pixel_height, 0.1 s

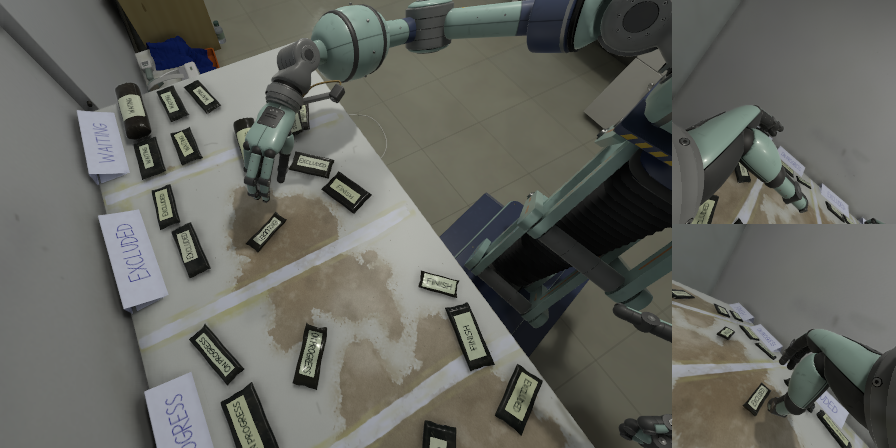R -120 473 298, -17 88 -45, -34 -48 -81, 55, tips 15 11 124, 24 81 125, 6 82 126, -10 40 66. L 312 347 -1, -93 17 32, 35 20 91, 96, tips 15 12 123, 21 -106 124, 4 -106 125, -13 -107 122. Camera 577, 0 91 42, 100 0 0

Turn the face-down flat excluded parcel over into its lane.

R270169139507499495500t500500500i500500499m500500500r500500499 L636364230
